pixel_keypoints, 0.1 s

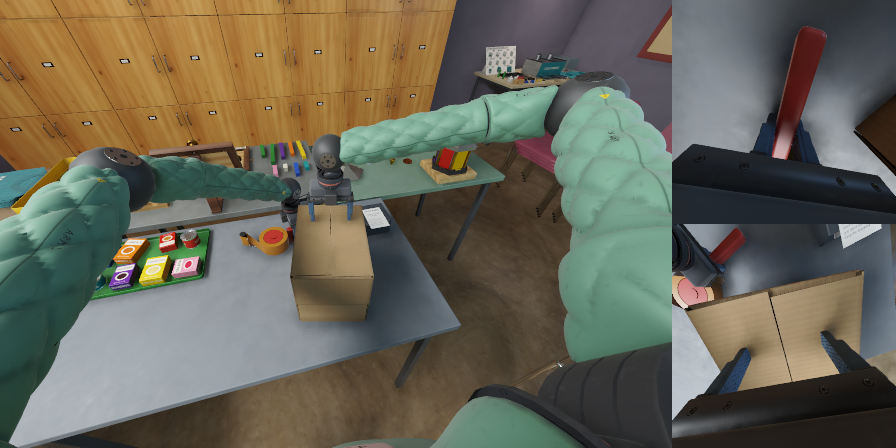R -15 -23 763, 0 73 69, 100 -3 3, 98. L -168 32 1036, 0 73 69, 41 63 -66, 22. Base. Camera 751, 0 -73 -68

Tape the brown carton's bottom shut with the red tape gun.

R493440507473490506515488506 L454473493459510501457505487 B500500500
